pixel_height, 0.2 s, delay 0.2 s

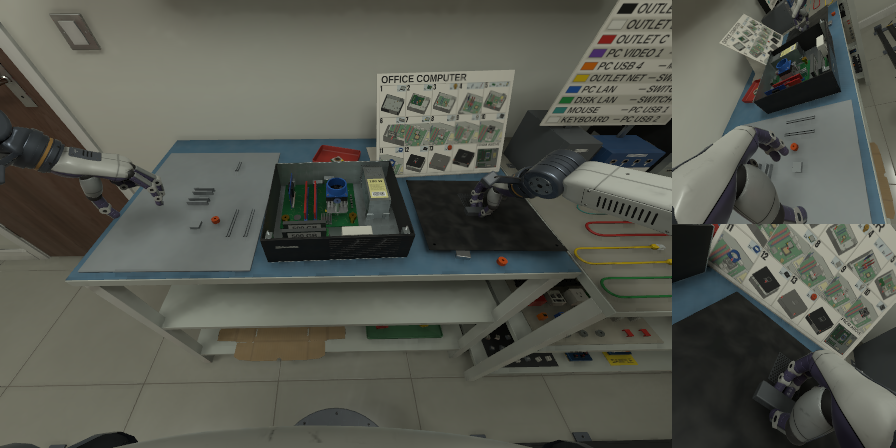R 397 478 486, 0 100 0, 0 0 100, 18, tips 15 31 124, 24 64 125, 6 64 125, -10 41 58, -21 40 53. L -422 361 379, 0 100 0, -84 1 -54, 66, tips 15 -6 124, 23 -87 126, 6 -87 125, -10 -40 66, -21 -39 60. Base. Head 1 48. Camera 505, 0 74 67, 100 0 0

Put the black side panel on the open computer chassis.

R484200056500500500485t503529488i498487495m499485493r499503498l500501498 L135204144t500500500i500500500m500500500r500500500l500500500 B500500500
